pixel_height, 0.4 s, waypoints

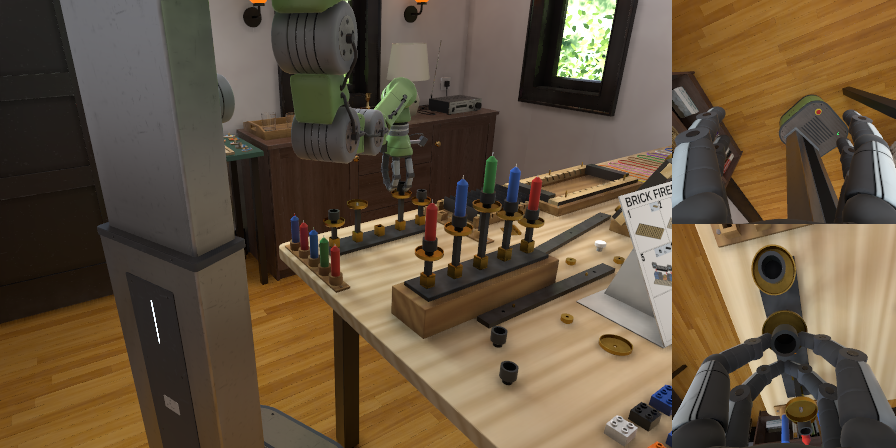R 163 449 1311, 0 100 -1, 35 -1 -94, 23, tips 18 -18 146, 18 21 146, -18 5 145, -18 -5 145. L -549 471 1264, 0 100 0, 99 0 16, 126, tips 18 74 147, 18 -74 147, -18 -74 147, -18 74 147. Base. Camera 599, -1 40 92, 100 2 0

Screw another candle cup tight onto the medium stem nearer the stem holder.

R395183148501607500485t500517493i500475490m500477487r500522487 L142202127 B500500500
